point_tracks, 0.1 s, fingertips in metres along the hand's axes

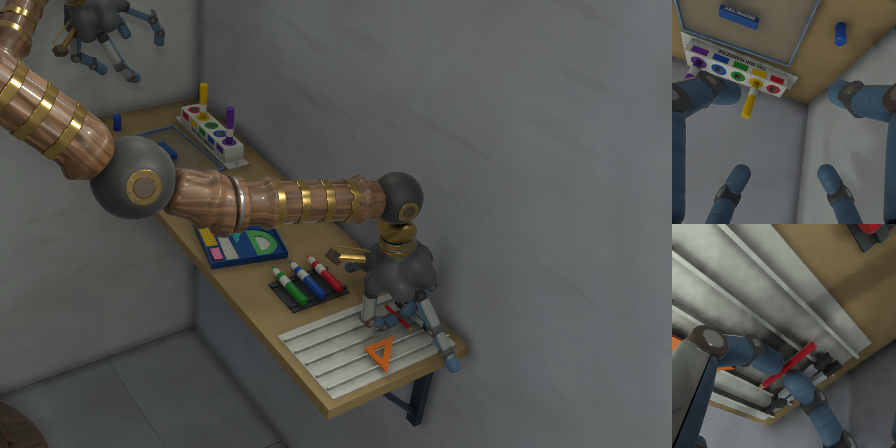R 112 169 1524, 6 74 67, 82 -42 39, 9, tips 0 -14 163, 146 0 157, 0 14 163, -144 0 159. L -435 -358 1817, 34 47 82, -90 42 14, 115, tips 0 67 179, 67 0 179, 0 -67 179, -67 0 179. Camera 1770, 11 -81 -57
0: (397.5, 270.8, 1.443)
1: (391.8, 322.7, 1.518)
2: (405.0, 315.0, 1.529)
3 thumb: (0.000, -0.014, 0.163)
4 index: (0.146, 0.000, 0.157)
5 middle: (0.000, 0.014, 0.163)
6 ring: (-0.144, 0.000, 0.159)
10: (95.6, 14.6, 1.719)
11: (100.2, 66.6, 1.826)
12: (155.8, 38.2, 1.808)
13 thumb: (0.000, 0.067, 0.179)
14 index: (0.067, 0.000, 0.179)
15 middle: (0.000, -0.067, 0.179)
16 ring: (-0.067, 0.000, 0.179)

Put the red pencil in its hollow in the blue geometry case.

0: (397.5, 271.1, 1.443)
1: (393.9, 321.7, 1.520)
2: (403.0, 316.4, 1.527)
3 thumb: (0.000, -0.009, 0.163)
4 index: (0.147, 0.000, 0.157)
5 middle: (0.000, 0.009, 0.163)
6 ring: (-0.146, 0.000, 0.158)
10: (95.7, 14.6, 1.719)
11: (100.2, 66.6, 1.826)
12: (155.9, 38.2, 1.808)
